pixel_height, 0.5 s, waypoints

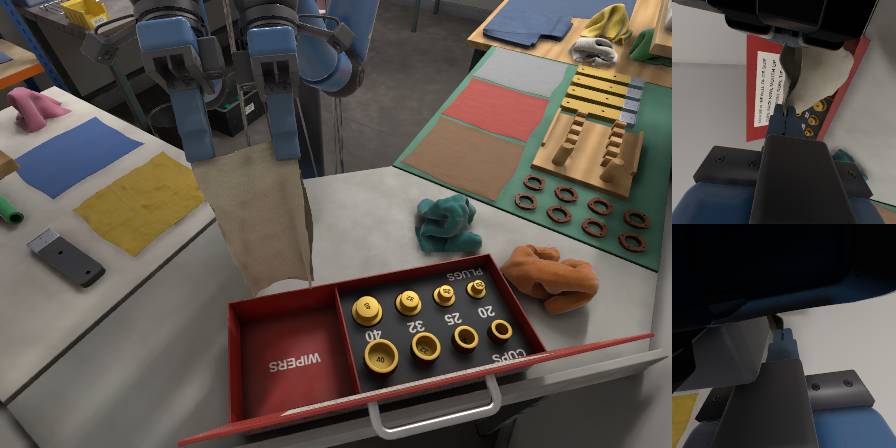R -158 256 322, 18 69 -70, 13 -73 -67, 2. L -63 273 341, 12 68 -72, -13 73 67, 5. Base. Camera 625, -1 77 64, 100 2 0

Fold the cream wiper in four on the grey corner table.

R204146372499500501498 L291147353500500501495 B498503501
